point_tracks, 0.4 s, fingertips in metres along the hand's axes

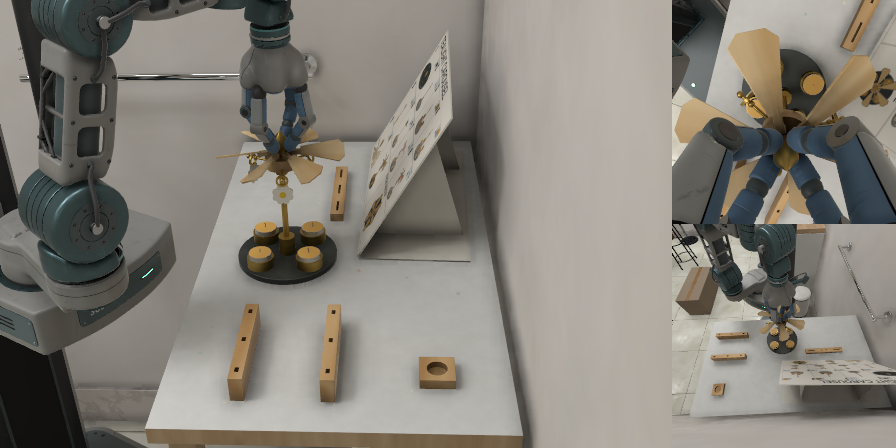R -91 -136 1352, 4 86 52, 89 20 -40, 15, tips 0 -15 156, 17 0 157, 0 19 157, -17 0 157. Base. Camera 803, -3 -86 -52
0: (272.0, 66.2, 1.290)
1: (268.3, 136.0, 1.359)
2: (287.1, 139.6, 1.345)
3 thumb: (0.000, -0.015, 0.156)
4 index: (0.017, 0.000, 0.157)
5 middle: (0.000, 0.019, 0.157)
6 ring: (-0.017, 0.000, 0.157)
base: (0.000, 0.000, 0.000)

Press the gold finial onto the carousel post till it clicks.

0: (272.7, 66.8, 1.291)
1: (266.6, 136.3, 1.361)
2: (288.9, 140.7, 1.344)
3 thumb: (0.000, -0.019, 0.156)
4 index: (0.021, 0.000, 0.157)
5 middle: (0.000, 0.023, 0.157)
6 ring: (-0.021, 0.000, 0.157)
